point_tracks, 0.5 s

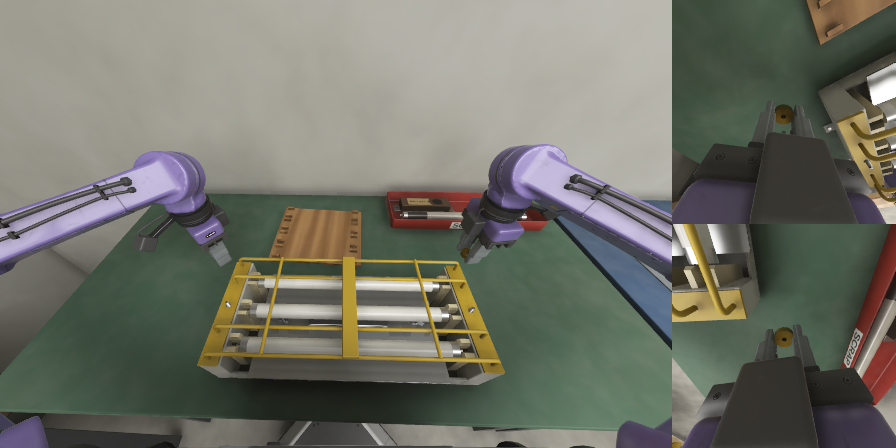R 294 63 504, 0 69 72, -12 -72 69, 26. L -263 69 514, 0 69 72, 72 50 -48, 26. Base. Head 0 46. Camera 489, 0 -70 -72
0: (495.2, 211.9, 0.418)
1: (473.1, 259.8, 0.489)
2: (462.4, 243.2, 0.520)
10: (195.4, 215.6, 0.427)
11: (223.7, 259.3, 0.503)
12: (214.1, 247.9, 0.525)
base: (0.000, 0.000, 0.000)
head: (-0.001, 0.799)

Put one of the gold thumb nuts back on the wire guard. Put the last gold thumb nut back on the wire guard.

0: (531.6, 228.0, 0.293)
1: (490.3, 282.2, 0.372)
2: (483.4, 271.7, 0.386)
10: (185.9, 221.0, 0.343)
11: (216.1, 269.9, 0.423)
12: (215.3, 261.7, 0.435)
head: (-0.003, 0.800)
